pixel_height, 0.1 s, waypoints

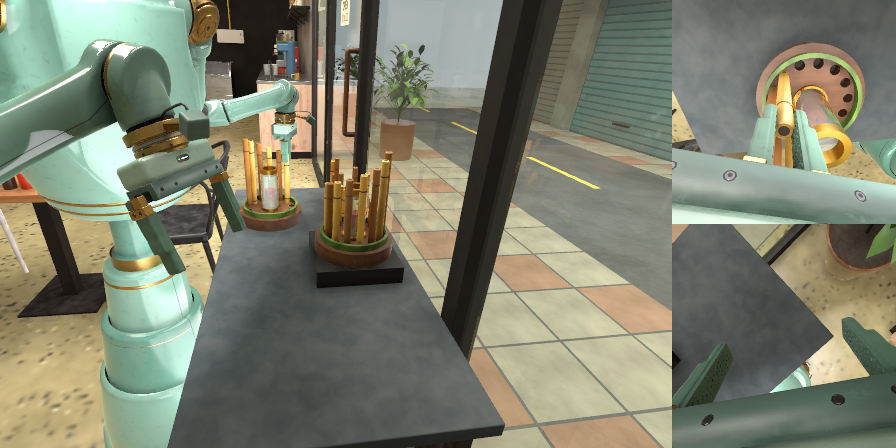R -158 234 419, 37 91 -15, -38 0 -93, 110. L -161 360 1249, 0 100 0, -20 0 -98, 16. Base. Camera 567, 1 44 90, 100 -3 0

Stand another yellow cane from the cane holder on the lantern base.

R208240332 L285159200500500500484 B500500500
